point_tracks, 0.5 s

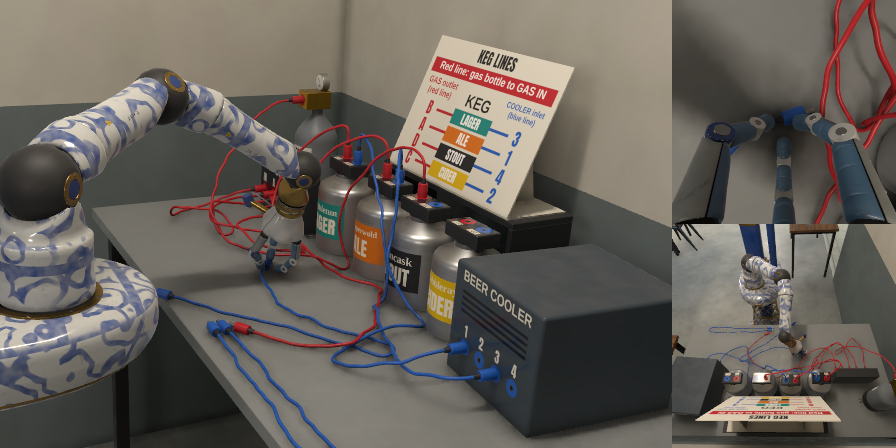R -138 79 1833, -29 73 62, 82 -15 56, 25, tips 0 -22 146, 18 10 147, -17 9 147. Base. Camera 1478, 6 -94 -33
0: (284.2, 219.0, 1.758)
1: (260.5, 262.6, 1.820)
2: (278.7, 258.9, 1.845)
3: (0.000, -0.022, 0.146)
4: (0.018, 0.010, 0.147)
5: (-0.017, 0.009, 0.147)
base: (0.000, 0.000, 0.000)

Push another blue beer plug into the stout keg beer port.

0: (268.3, 199.3, 1.698)
1: (243.6, 245.7, 1.757)
2: (260.8, 241.6, 1.783)
3: (0.000, -0.020, 0.147)
4: (0.017, 0.009, 0.147)
5: (-0.016, 0.009, 0.147)
